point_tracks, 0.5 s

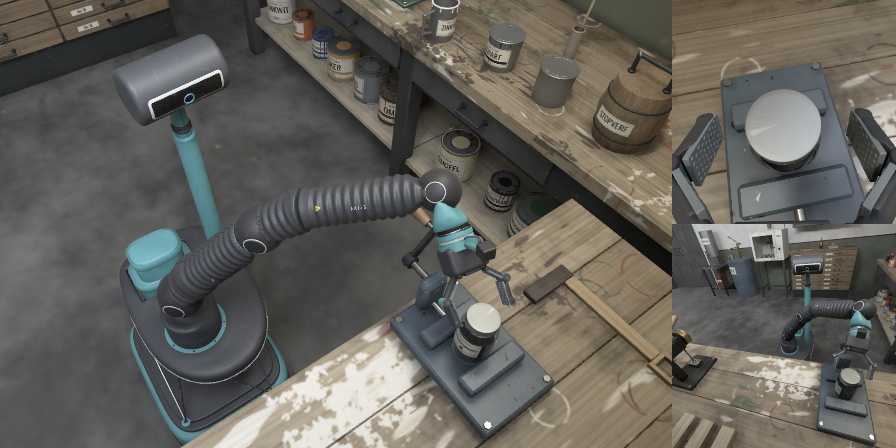R 259 161 927, 34 94 1, -91 33 -26, 96. Camera 990, 0 -62 -79
0: (459.7, 250.2, 0.926)
1: (509.8, 302.5, 0.942)
2: (454.3, 327.0, 0.912)

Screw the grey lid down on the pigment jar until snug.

0: (447.0, 229.8, 0.892)
1: (502.8, 278.3, 0.913)
2: (450.4, 309.7, 0.876)
